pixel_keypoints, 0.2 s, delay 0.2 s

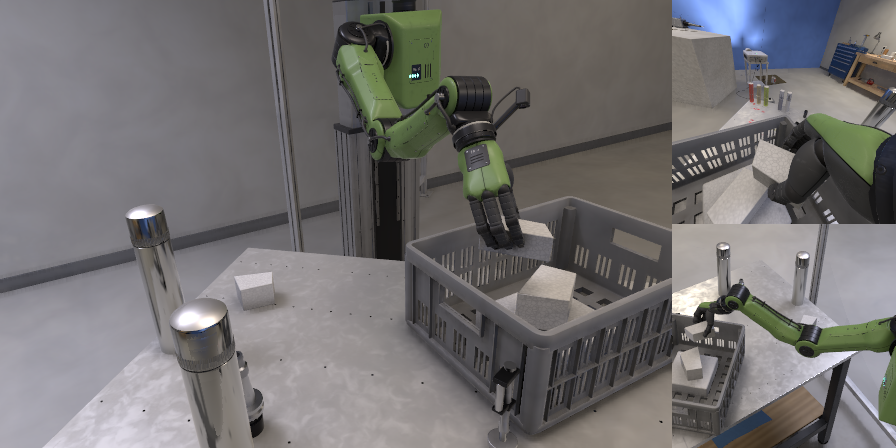R 267 8 704, 45 85 27, -34 44 -83, 47, tips 15 16 125, 21 78 126, 4 77 125, -13 76 121. Camera 529, -7 -91 -40

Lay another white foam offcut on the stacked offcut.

R686427513709514518717544521t500501500i500498500m500500500r500501500
